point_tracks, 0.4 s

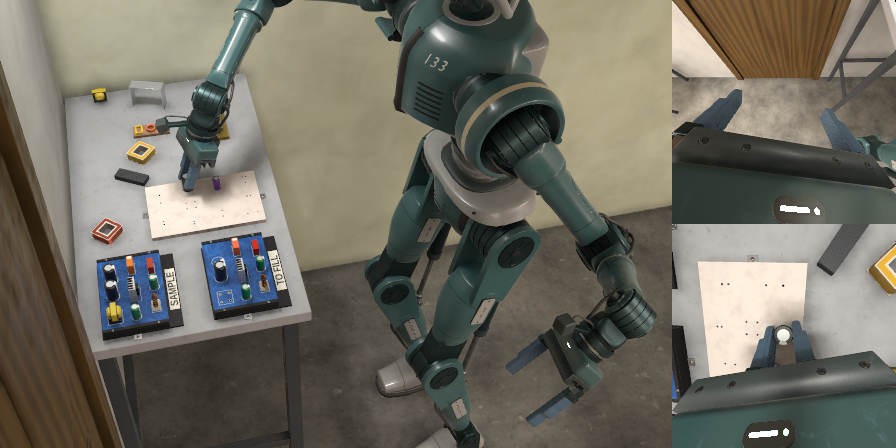R -327 -98 2066, -32 76 57, -47 -65 60, 23. L 302 268 1510, -71 63 31, -12 -54 83, 110. Base. Camera 2300, 0 -68 -73
0: (198.8, 133.6, 1.998)
1: (189.4, 184.2, 2.053)
2: (182.0, 172.1, 2.078)
10: (583.4, 346.6, 1.472)
11: (512.6, 363.6, 1.564)
12: (535.7, 419.8, 1.456)
base: (0.000, 0.000, 0.000)

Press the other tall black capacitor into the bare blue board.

0: (199.5, 129.1, 1.974)
1: (187.9, 177.2, 2.036)
2: (184.4, 171.4, 2.048)
